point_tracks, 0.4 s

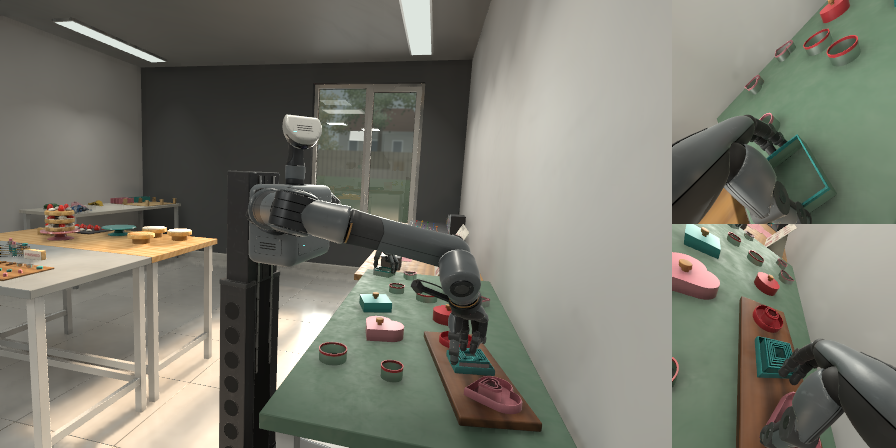R 279 283 872, -5 99 12, 62 -6 78, 64, tips 17 7 123, 27 87 125, 6 87 125, -13 40 66. L 238 219 1924, -3 99 13, -83 -10 54, 81, tips 17 1 124, 28 -96 125, 6 -96 124, -13 -40 67. Base. Camera 481, 5 -99 -13
0: (465.6, 298.1, 0.858)
1: (453.5, 356.7, 0.839)
2: (467.3, 344.8, 0.905)
3: (0.017, 0.007, 0.123)
4: (0.027, 0.087, 0.125)
5: (0.006, 0.087, 0.125)
6: (-0.013, 0.040, 0.066)
10: (384.8, 243.5, 1.908)
11: (374.4, 266.0, 1.951)
12: (392.9, 269.3, 1.896)
13: (0.017, 0.001, 0.124)
14: (0.028, -0.096, 0.125)
15: (0.006, -0.096, 0.124)
16: (-0.013, -0.040, 0.067)
base: (0.000, 0.000, 0.000)

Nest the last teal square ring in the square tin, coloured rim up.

0: (427.1, 296.9, 0.894)
1: (422.5, 355.0, 0.868)
2: (423.0, 339.7, 0.950)
3: (0.017, 0.006, 0.123)
4: (0.027, 0.088, 0.125)
5: (0.006, 0.088, 0.125)
6: (-0.013, 0.040, 0.067)
10: (384.8, 243.4, 1.908)
11: (376.1, 266.2, 1.946)
12: (391.2, 268.9, 1.901)
13: (0.018, -0.021, 0.125)
14: (0.027, -0.085, 0.126)
15: (0.006, -0.086, 0.124)
16: (-0.013, -0.040, 0.064)
